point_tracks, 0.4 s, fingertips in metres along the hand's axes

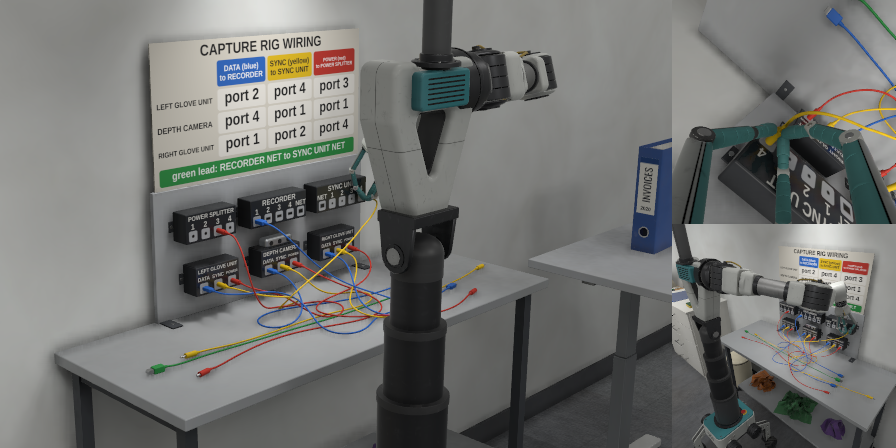R 79 -70 2697, -18 82 54, -57 36 -74, 4, tips 0 -16 198, 5 0 195, -4 1 197. Base. Camera 843, 1 -97 -26
0: (374.4, 156.9, 2.633)
1: (367.7, 194.6, 2.706)
2: (362.8, 197.7, 2.689)
3 thumb: (0.000, -0.016, 0.198)
4 index: (0.005, 0.000, 0.195)
5 middle: (-0.004, 0.001, 0.197)
base: (0.000, 0.000, 0.000)

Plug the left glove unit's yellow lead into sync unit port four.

0: (374.8, 156.9, 2.631)
1: (370.6, 192.3, 2.717)
2: (359.2, 199.5, 2.677)
3 thumb: (0.000, 0.013, 0.186)
4 index: (-0.024, -0.015, 0.179)
5 middle: (0.027, -0.016, 0.178)
base: (0.000, 0.000, 0.001)
